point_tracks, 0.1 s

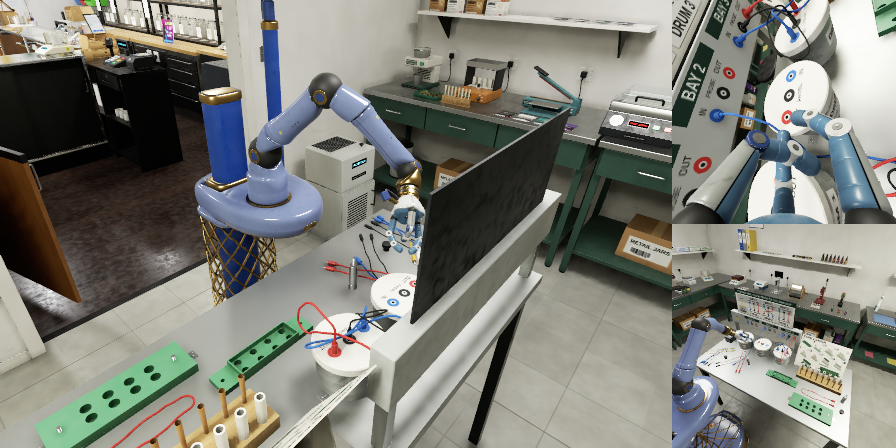R 184 59 1089, -11 86 -51, -17 48 86, 26, tips 0 28 102, 15 9 147, -15 8 146. Base. Camera 794, 2 -86 -51
0: (407.0, 207.3, 1.150)
1: (408.6, 241.8, 1.070)
2: (403.0, 249.6, 1.109)
3: (0.000, 0.028, 0.102)
4: (0.015, 0.009, 0.147)
5: (-0.015, 0.008, 0.146)
base: (0.000, 0.000, 0.000)

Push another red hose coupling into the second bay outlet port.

0: (408.6, 208.0, 1.170)
1: (397.9, 240.9, 1.096)
2: (396.1, 248.3, 1.137)
3: (0.000, 0.028, 0.101)
